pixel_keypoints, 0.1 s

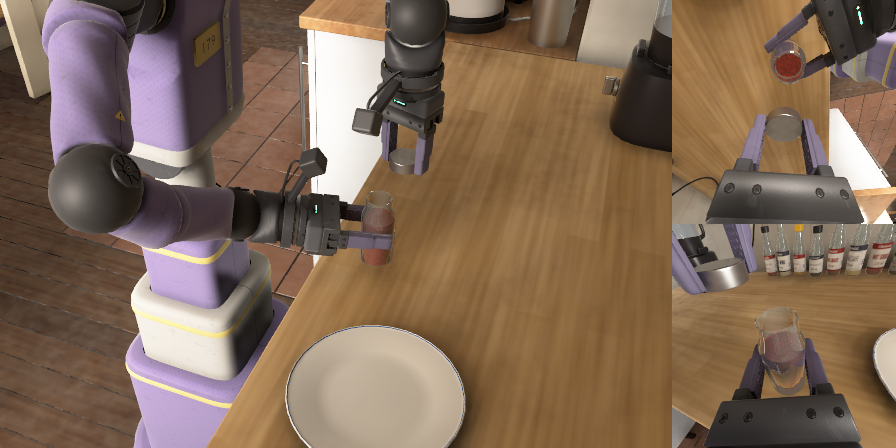R 55 5 855, 99 10 10, 2 63 -78, 38. L 84 -82 836, 0 77 63, -76 -41 50, 37. Camera 618, 0 -77 -63

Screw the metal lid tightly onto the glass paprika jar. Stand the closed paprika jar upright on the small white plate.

R446489505542494489542510523 L557274476535401475568422483
